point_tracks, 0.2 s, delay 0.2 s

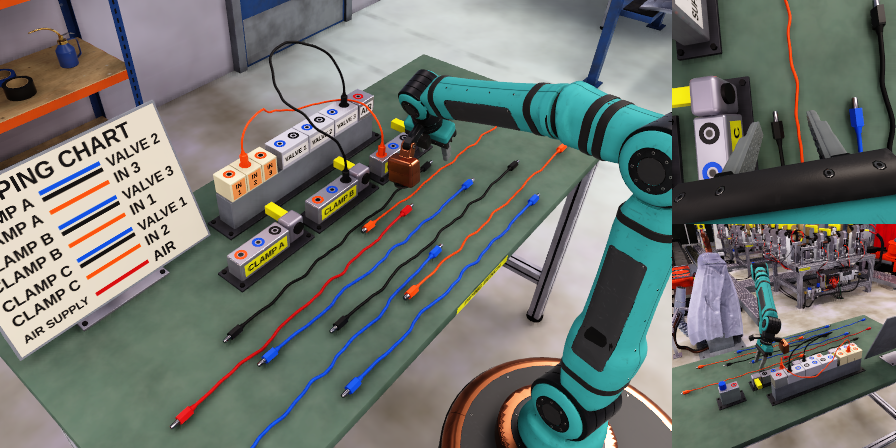R 243 -180 1455, 26 43 87, 81 39 -43, 55. Base. Camera 908, 0 -74 -67
0: (427.7, 121.7, 1.351)
1: (420.1, 144.7, 1.471)
2: (447.3, 155.0, 1.439)
base: (0.000, 0.000, 0.000)

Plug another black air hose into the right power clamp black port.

0: (422.1, 127.3, 1.360)
1: (418.8, 151.6, 1.475)
2: (435.8, 157.4, 1.456)
